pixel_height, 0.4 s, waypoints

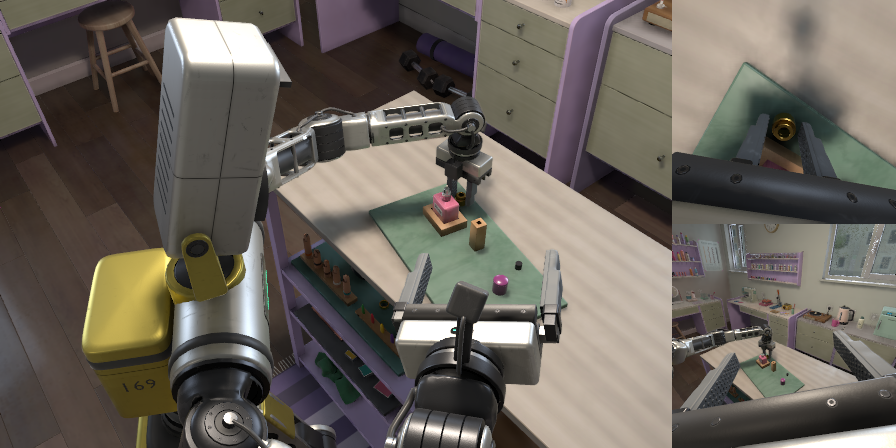R 106 472 424, 30 9 95, 93 -25 -27, 110. L 201 976 1090, 0 100 0, 71 0 -70, 36. Base. Camera 1008, -5 69 72, 100 8 0

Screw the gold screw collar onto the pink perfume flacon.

R484266536 L460196029500500500492 B501500501
